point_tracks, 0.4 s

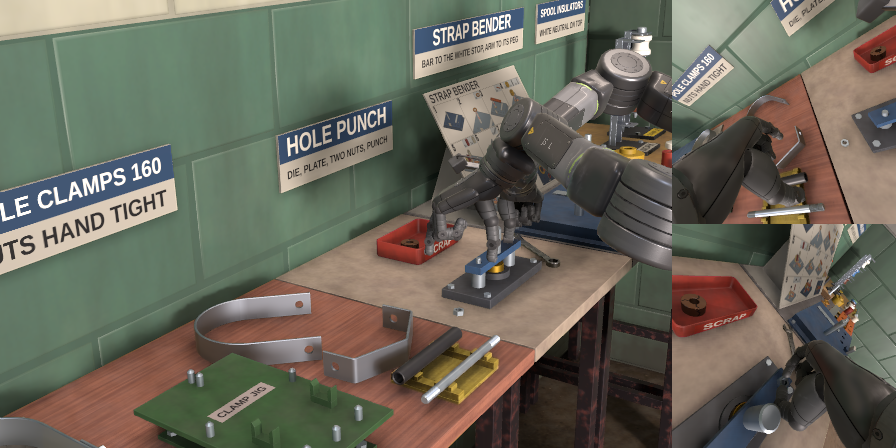R 323 31 1531, 4 94 33, 28 -33 90, 5, tips 18 32 107, 19 61 109, 6 45 63, -10 43 56, -22 41 51. L 189 40 1249, 4 94 33, 92 9 -38, 55, tips 15 0 124, 16 -97 126, 6 -44 74, -10 -40 67, -21 -39 60. Base. Camera 606, -4 -94 -33
0: (510.8, 177.7, 1.491)
1: (508.3, 242.3, 1.519)
2: (509.5, 237.6, 1.542)
3: (0.018, 0.032, 0.107)
4: (0.019, 0.061, 0.109)
5: (0.006, 0.045, 0.063)
6: (-0.010, 0.043, 0.056)
7: (-0.022, 0.041, 0.051)
10: (460.5, 173.2, 1.210)
11: (484.3, 252.0, 1.235)
12: (435.8, 246.9, 1.264)
13: (0.015, 0.000, 0.124)
14: (0.016, -0.097, 0.126)
15: (0.006, -0.044, 0.074)
16: (-0.010, -0.040, 0.067)
17: (-0.021, -0.039, 0.060)
base: (0.000, 0.000, 0.000)

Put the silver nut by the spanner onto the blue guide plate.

0: (509.8, 178.6, 1.494)
1: (513.9, 243.1, 1.520)
2: (502.5, 238.2, 1.547)
3: (0.018, 0.027, 0.107)
4: (0.018, 0.066, 0.108)
5: (0.006, 0.044, 0.065)
7: (-0.021, 0.041, 0.052)
10: (460.5, 173.1, 1.209)
11: (476.3, 251.1, 1.239)
12: (443.6, 247.7, 1.258)
13: (0.016, -0.017, 0.107)
14: (0.016, -0.077, 0.108)
15: (0.006, -0.043, 0.074)
